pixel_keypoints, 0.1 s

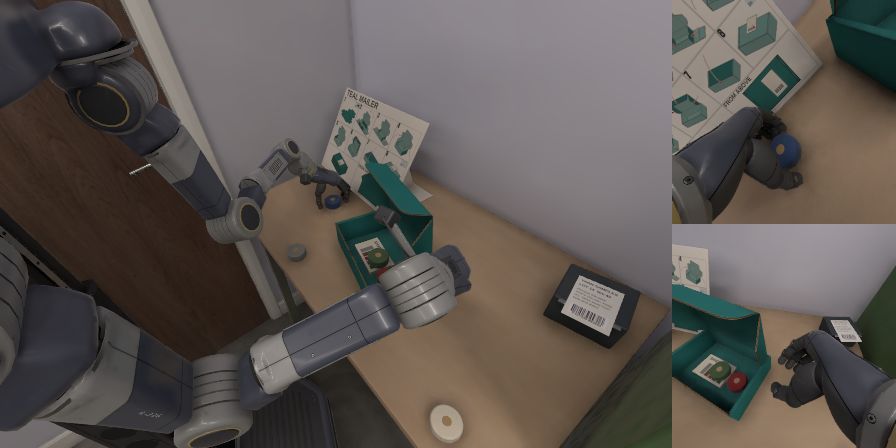R 161 88 579, -12 33 94, 89 -37 25, 30, tips 15 24 124, 21 69 125, 4 70 125, -12 70 122, -28 72 109. L -10 -74 1037, 12 74 66, -94 29 -16, 72, tips 15 -3 124, 21 -90 126, 4 -90 126, -13 -90 122, -27 -91 109. Base. Camera 649, -12 -74 -66

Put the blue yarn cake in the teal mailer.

R615547500573579499597560501t500500500i500499500m500499500r500501500l500500500 L491420500485470501507461499t500489500i500511500m500512500r500511500l499512501 B500500500
